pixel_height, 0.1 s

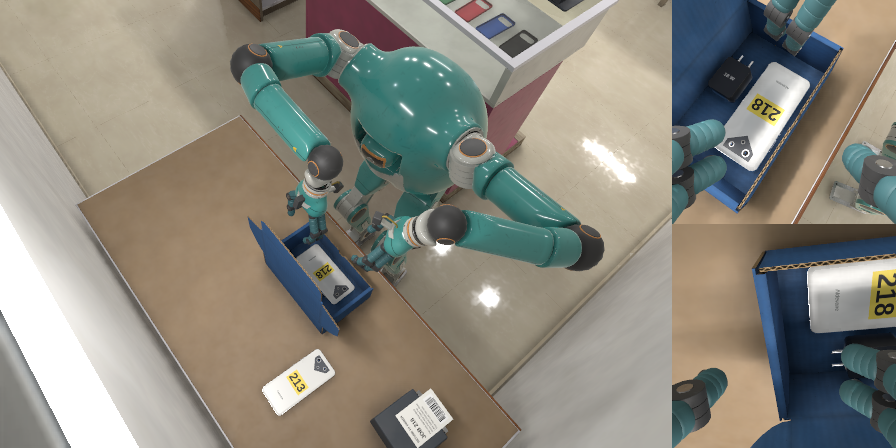R -23 1006 520, -21 97 -11, 58 4 -81, 66, tips 0 -42 145, 12 41 147, -12 41 147. L 127 937 438, -53 83 20, 36 1 93, 68, tips 0 43 146, 12 -42 147, -12 -42 147. Base. Camera 1134, 5 89 46, 100 -6 0

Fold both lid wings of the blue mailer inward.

R300224127500500500501t500500500i500500500m500501500 L366244196500500500501t500500500i500500500m500500500 B485485492
